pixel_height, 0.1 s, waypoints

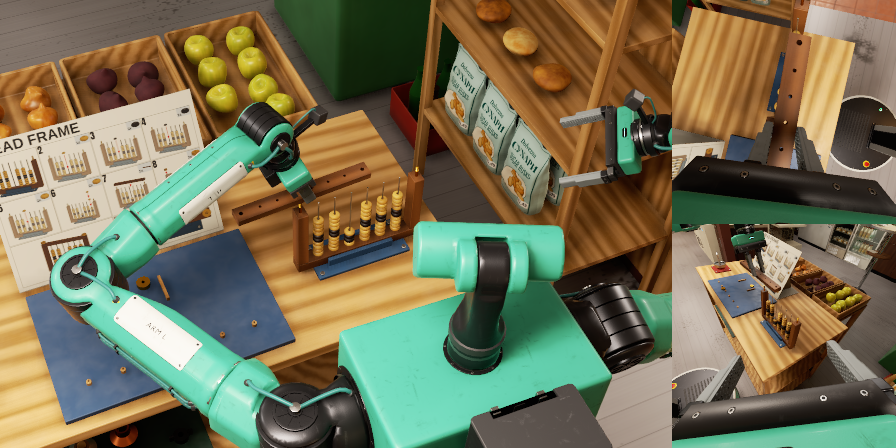R 426 1229 1245, -84 50 22, 11 -25 96, 110. L -31 1329 1241, 29 92 25, 47 9 -88, 29. Base. Camera 1588, 2 75 66, 100 -2 0

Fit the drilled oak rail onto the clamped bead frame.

R567151359500500500500 L340181246498502498471 B500500499
